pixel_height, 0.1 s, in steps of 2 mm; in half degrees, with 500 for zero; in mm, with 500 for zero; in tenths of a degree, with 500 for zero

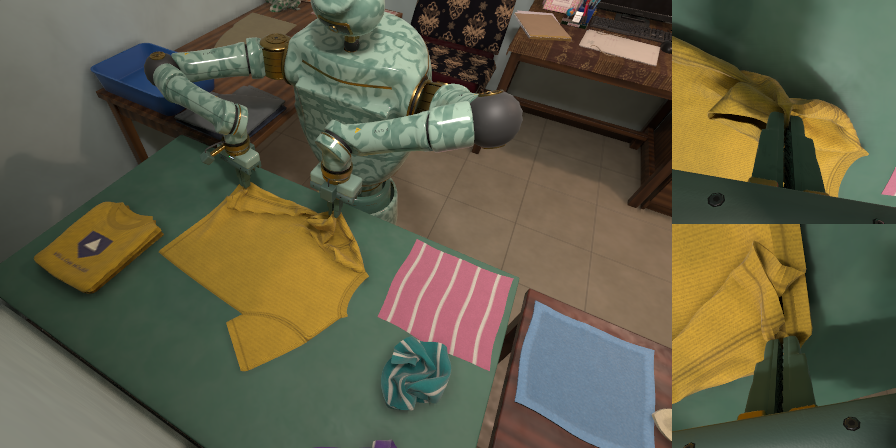R -233 722 751, 0 100 0, -80 0 60, 2. L 20 669 601, 0 100 0, 87 0 -49, 3. Base. Camera 1541, 3 77 64, 100 -3 0

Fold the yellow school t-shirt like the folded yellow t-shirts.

R243182411499507501503 L329216440500500500497 B500500500
